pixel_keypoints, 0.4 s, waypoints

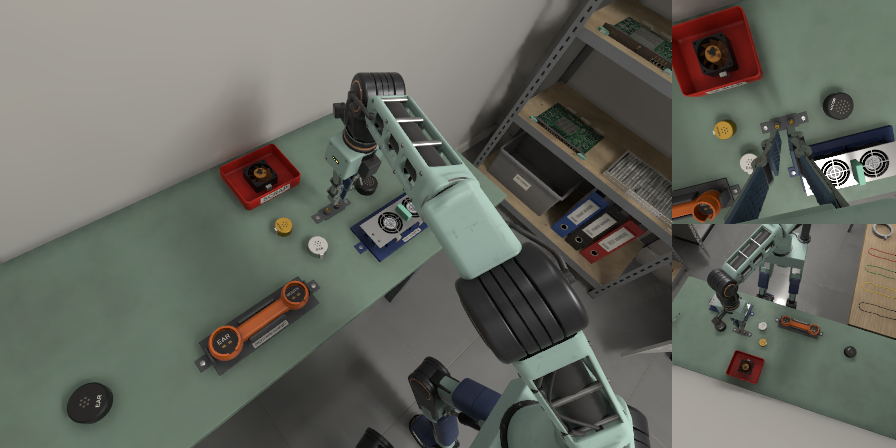R 6 -66 803, -20 45 87, 76 -49 42, 14. Base. Camera 722, 15 -52 -84

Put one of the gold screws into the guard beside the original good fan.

R499421559485475548496466548
